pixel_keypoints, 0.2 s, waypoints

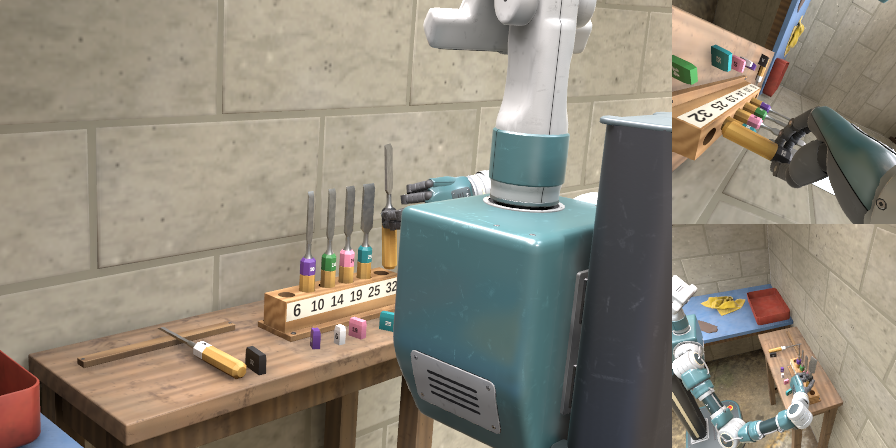R 96 -11 1492, -92 13 37, -35 19 -92, 19, tips 15 29 125, 24 62 125, 6 62 125, -10 42 56, -22 42 51. Base. Camera 502, 5 -97 -24

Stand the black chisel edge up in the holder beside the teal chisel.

R620481513554484508551488518t502522493i499490496m499490496r500500500l501499500 B500500500
